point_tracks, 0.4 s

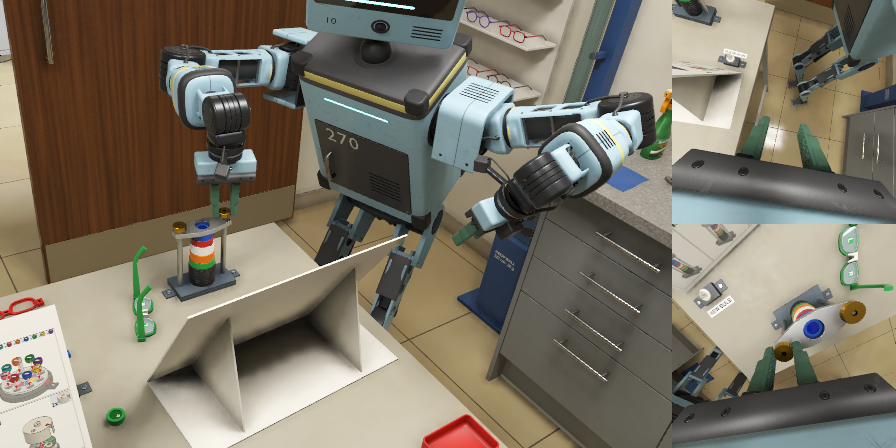R -222 -29 1319, -11 83 55, -95 8 -30, 24. L 246 21 1228, -41 43 80, 81 -24 54, 40. Base. Camera 888, 12 -83 -54
0: (224.4, 155.0, 1.253)
1: (234.5, 207.5, 1.326)
2: (212.3, 209.0, 1.313)
10: (507.7, 204.5, 1.132)
11: (478.9, 230.1, 1.244)
12: (456.3, 238.2, 1.212)
base: (0.000, 0.000, 0.000)

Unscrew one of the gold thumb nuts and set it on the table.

0: (229.4, 139.1, 1.244)
1: (236.1, 194.5, 1.311)
2: (220.2, 192.4, 1.311)
10: (507.8, 204.2, 1.132)
11: (479.0, 229.8, 1.245)
12: (456.4, 237.9, 1.212)
